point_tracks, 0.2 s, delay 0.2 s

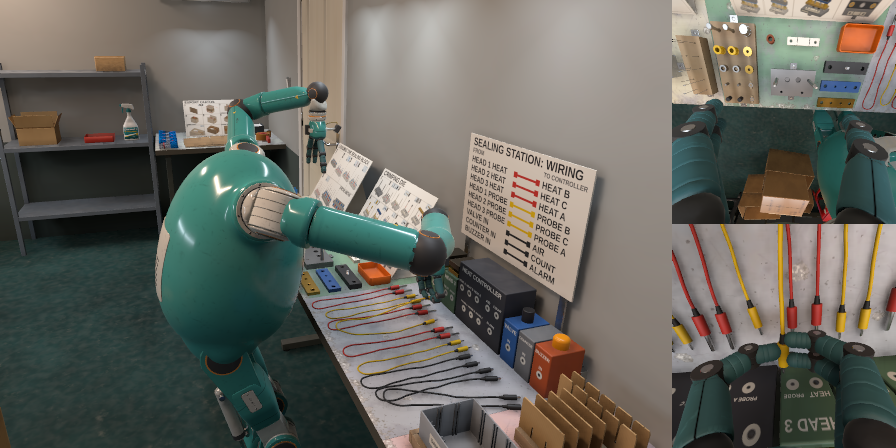R 265 211 1422, 2 93 35, -27 -34 90, 4, tips 0 -12 129, 12 8 131, -12 10 130. L -63 -204 1726, -1 94 34, 31 33 -89, 126, tips 0 75 145, 12 -74 147, -12 -74 147. Base. Camera 733, 1 -94 -34
0: (431.8, 259.6, 1.379)
1: (431.6, 300.6, 1.411)
2: (427.9, 296.6, 1.432)
3: (0.000, -0.012, 0.129)
4: (0.012, 0.008, 0.131)
5: (-0.012, 0.010, 0.130)
10: (316.4, 127.4, 1.685)
11: (322.6, 167.8, 1.661)
12: (310.7, 158.3, 1.791)
13: (0.000, 0.075, 0.145)
14: (0.012, -0.074, 0.147)
15: (-0.012, -0.074, 0.147)
base: (0.000, 0.000, 0.000)

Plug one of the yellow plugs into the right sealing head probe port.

0: (437.8, 263.8, 1.392)
1: (437.6, 304.0, 1.426)
2: (434.1, 300.7, 1.443)
3: (0.000, 0.005, 0.117)
4: (0.012, -0.006, 0.122)
5: (-0.012, -0.005, 0.121)
10: (316.3, 127.3, 1.685)
11: (322.5, 167.8, 1.660)
12: (310.6, 158.3, 1.791)
